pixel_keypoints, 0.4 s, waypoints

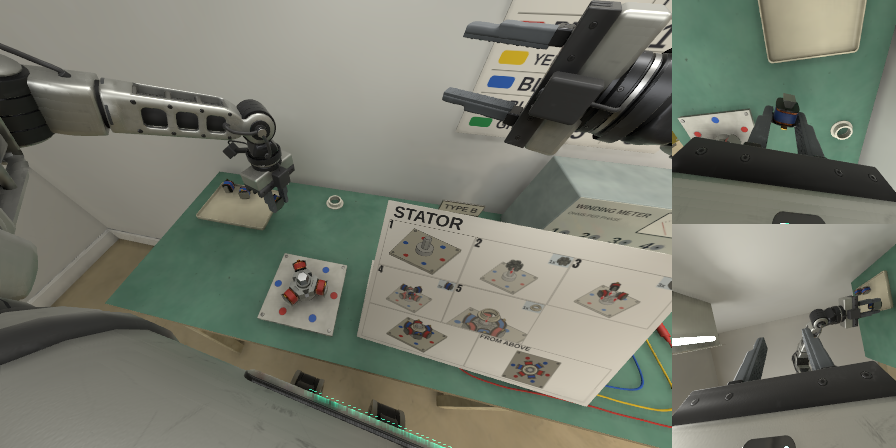R 145 -176 250, -79 -48 39, 0 63 77, 50. L -146 -55 569, 0 62 78, 54 -66 52, 31. Base. Head 18 51. Camera 1302, 0 -63 -78

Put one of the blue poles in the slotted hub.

R761304499644203499616314500 L444477308459530326451536358 B500500500
